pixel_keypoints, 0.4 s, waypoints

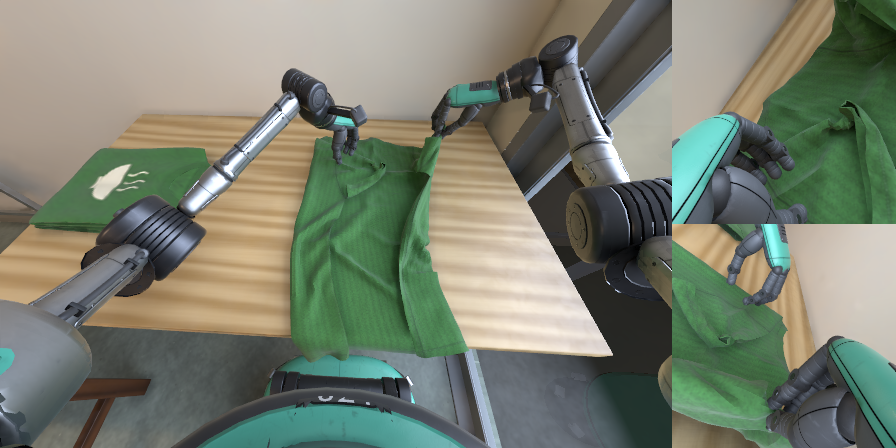R 262 -232 567, -20 44 87, -92 -38 -1, 0, tips 15 38 125, 22 51 126, 4 49 126, -12 47 122, -28 49 110. L 22 -181 591, 3 59 81, -57 68 -47, 31, tips 15 -24 124, 21 -70 125, 4 -70 125, -13 -70 121, -28 -73 109. Base. Head 3 46. Camera 1249, -1 -57 -82

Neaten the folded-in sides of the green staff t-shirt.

R637293500t506545474i496473486m501487492r500500500l500500500 L496328570495401555502382565t500503500i500497500m500497500r500497500l500497500 B500500500
